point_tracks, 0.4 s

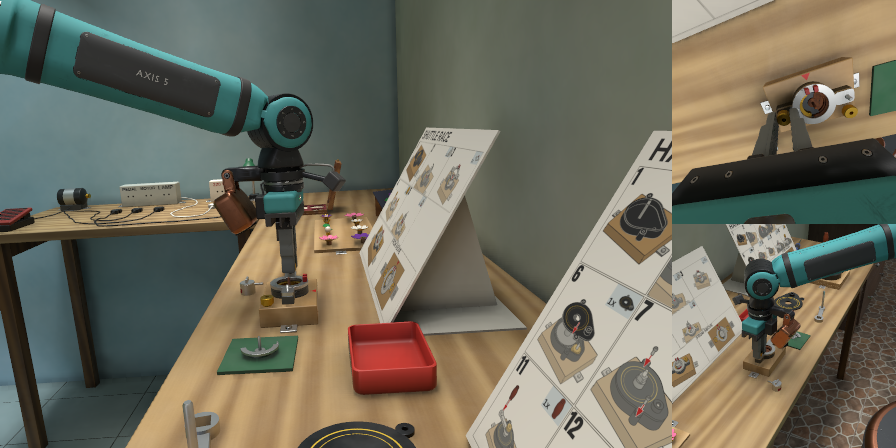R -76 63 791, 5 98 21, -4 21 -98, 18. Camera 284, -5 -98 -20
0: (283.2, 188.9, 0.766)
1: (290.2, 258.6, 0.810)
2: (287.0, 265.3, 0.773)

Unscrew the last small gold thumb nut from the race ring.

0: (283.1, 188.5, 0.766)
1: (289.1, 259.9, 0.801)
2: (288.0, 263.4, 0.781)
